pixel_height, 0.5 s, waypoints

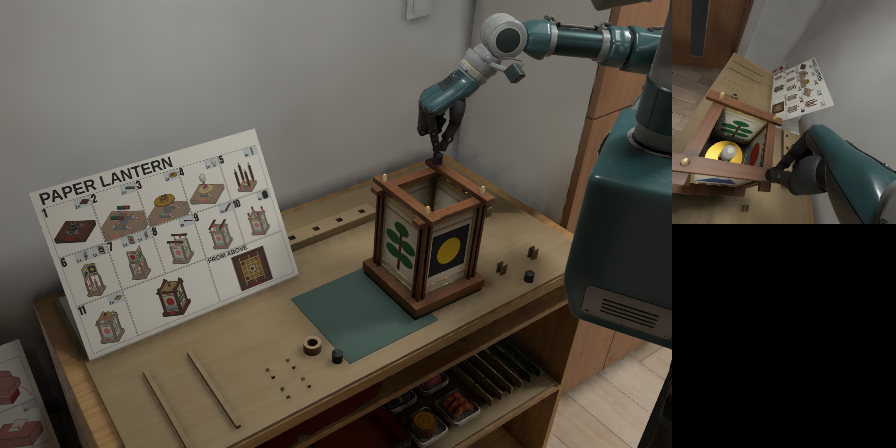R 194 611 1116, 0 100 0, -98 0 -21, 0, tips 15 40 125, 17 52 126, 7 43 74, -10 40 66, -21 39 59. Base. Camera 881, 0 58 82, 100 0 0

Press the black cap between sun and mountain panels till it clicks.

R438150257500500500501t503524489i505476489m500500494r500501496l500502496
